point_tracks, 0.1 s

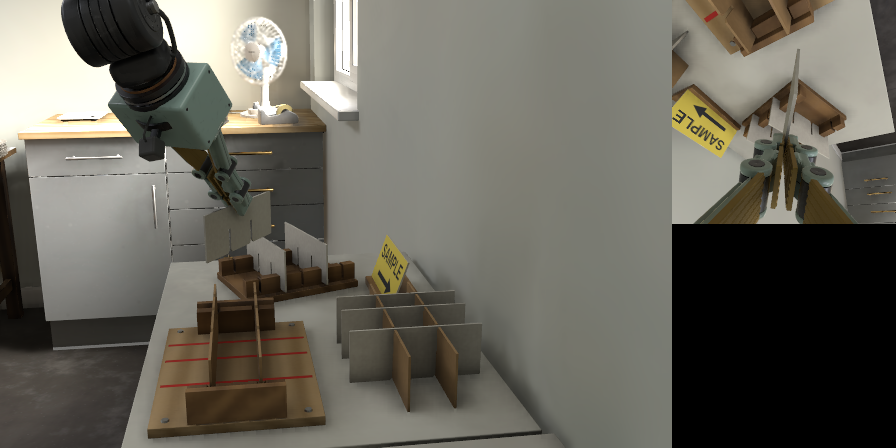R -148 -38 1085, 30 57 77, -89 -12 44, 2. Base. Camera 433, -1 -97 -26
0: (199.0, 145.2, 0.993)
1: (241.2, 198.3, 1.080)
2: (229.2, 196.8, 1.090)
base: (0.000, 0.000, 0.000)

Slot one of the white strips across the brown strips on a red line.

0: (189.6, 145.6, 0.982)
1: (239.1, 201.5, 1.060)
2: (229.3, 199.7, 1.072)
